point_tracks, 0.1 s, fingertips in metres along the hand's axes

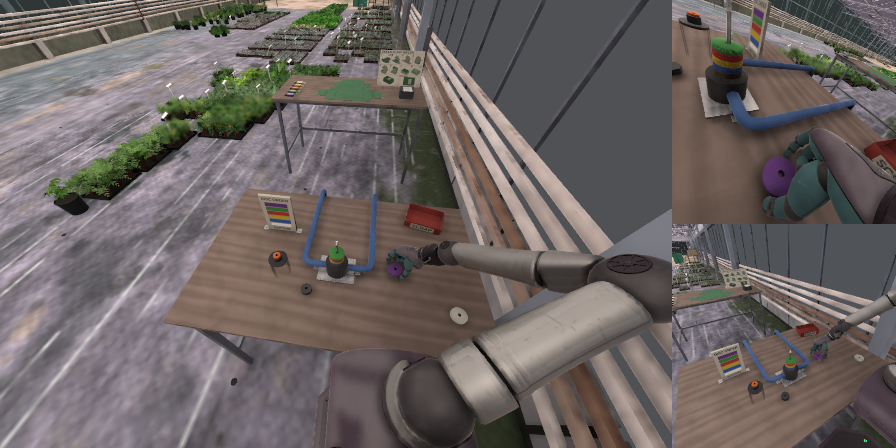R 226 169 855, -23 74 63, -52 -64 56, 42, tips 16 7 125, 14 84 126, 7 44 64, -10 42 57, -22 41 52. Base. Camera 777, 0 -66 -75
0: (407.9, 246.1, 0.780)
1: (399.7, 273.6, 0.838)
2: (388.9, 261.4, 0.873)
3 thumb: (0.016, 0.007, 0.125)
4 index: (0.014, 0.084, 0.126)
5 middle: (0.007, 0.044, 0.064)
6 ring: (-0.010, 0.042, 0.057)
7 little: (-0.022, 0.041, 0.052)
base: (0.000, 0.000, 0.000)

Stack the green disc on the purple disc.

0: (408.6, 243.6, 0.769)
1: (400.6, 272.0, 0.826)
2: (388.9, 259.0, 0.863)
3 thumb: (0.015, 0.006, 0.125)
4 index: (0.015, 0.087, 0.125)
5 middle: (0.007, 0.044, 0.070)
6 ring: (-0.010, 0.041, 0.061)
7 little: (-0.022, 0.040, 0.056)
